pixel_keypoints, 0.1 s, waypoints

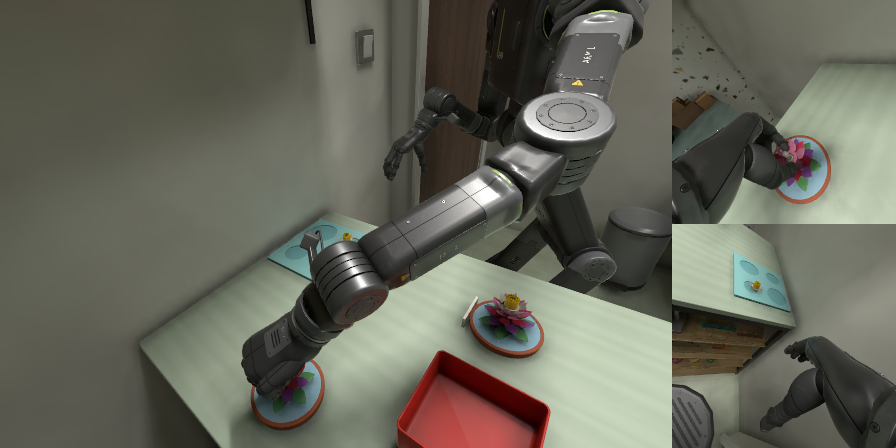R 226 -163 971, 9 84 53, -95 23 -20, 96, tips 15 -12 123, 21 106 124, 4 106 125, -13 107 122, -28 104 102. L -84 222 465, 3 73 68, 95 -24 21, 10, tips 16 -28 124, 16 -62 125, 6 -45 63, -10 -43 56, -22 -42 51. Base. Camera 492, -10 -84 -53

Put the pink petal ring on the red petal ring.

R571366500 L428658496449712494437719499t500500499i499499499m500501504r500501503l500502503 B500500500
